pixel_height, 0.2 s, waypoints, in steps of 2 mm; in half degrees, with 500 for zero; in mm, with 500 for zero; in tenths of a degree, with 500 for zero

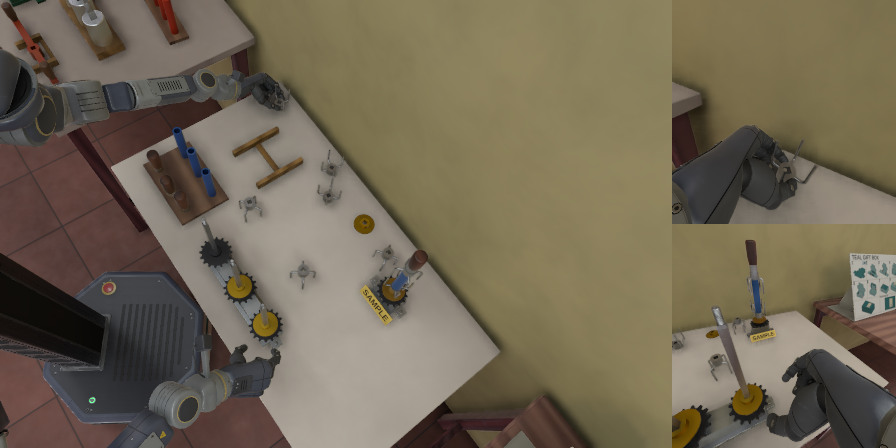R -56 1073 146, 7 83 55, 99 0 -12, 32, tips 15 14 124, 15 79 126, 7 44 75, -10 40 67, -21 39 60. L -48 1181 873, 73 64 -24, -32 0 -95, 11, tips 15 -29 124, 15 -66 125, 6 -44 67, -10 -40 59, -21 -39 53. Base. Camera 1946, 9 92 38, 99 -10 0

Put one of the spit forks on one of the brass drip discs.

R258350437500500500501t500500500i500500500m500500499r500500500l500500500 L278097395500502500489t502481494i503518494m500500498r500499498l500499499 B500500500
